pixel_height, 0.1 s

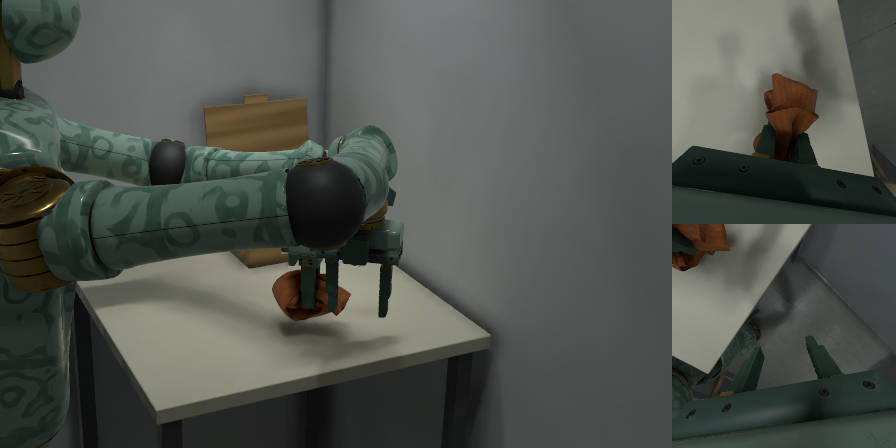R 47 581 1225, 1 100 0, 98 0 -19, 59. L -22 659 1414, 0 100 0, -19 0 -98, 19. Base. Camera 723, 1 35 94, 100 -3 0

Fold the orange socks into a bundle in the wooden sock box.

R357304142 L310285082500500500499 B500500500
